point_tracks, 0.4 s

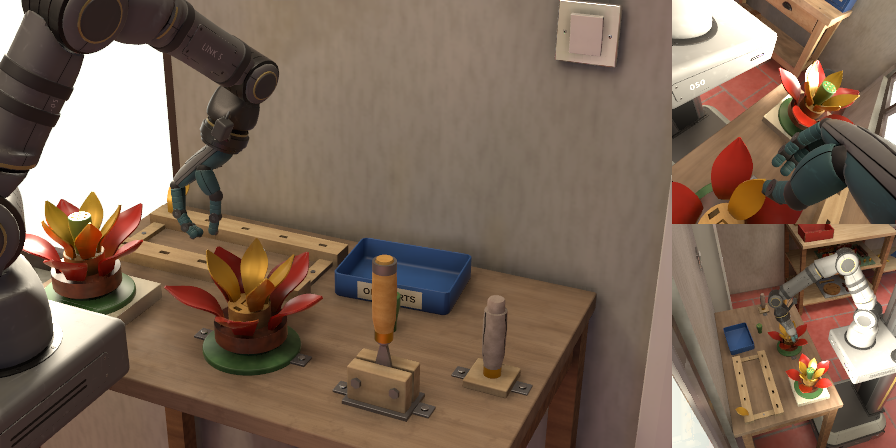R -179 6 1436, 19 98 8, -90 14 42, 15, tips 13 25 104, 18 53 105, 4 53 105. Base. Camera 1592, -1 -90 -43
0: (184.3, 139.7, 1.426)
1: (213.4, 225.7, 1.429)
2: (191.3, 229.3, 1.443)
3: (0.013, 0.025, 0.104)
4: (0.018, 0.053, 0.105)
5: (0.004, 0.053, 0.105)
base: (0.000, 0.000, 0.000)

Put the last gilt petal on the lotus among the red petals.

0: (197.2, 99.5, 1.498)
1: (201.3, 186.0, 1.503)
2: (185.2, 182.6, 1.529)
3: (0.013, 0.024, 0.104)
4: (0.018, 0.054, 0.105)
5: (0.004, 0.055, 0.105)
